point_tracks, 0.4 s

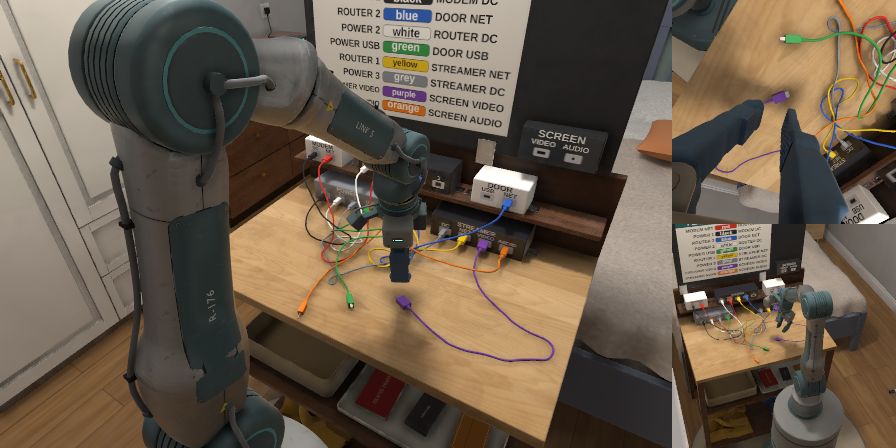R 120 69 819, 13 70 70, 12 -72 69, 27. Base. Camera 645, -5 -83 -56
0: (397.5, 214.3, 0.734)
1: (399.5, 270.5, 0.803)
2: (399.9, 250.9, 0.835)
base: (0.000, 0.000, 0.000)

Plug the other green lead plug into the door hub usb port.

0: (360.3, 218.6, 0.766)
1: (365.5, 273.1, 0.832)
2: (377.7, 256.0, 0.857)
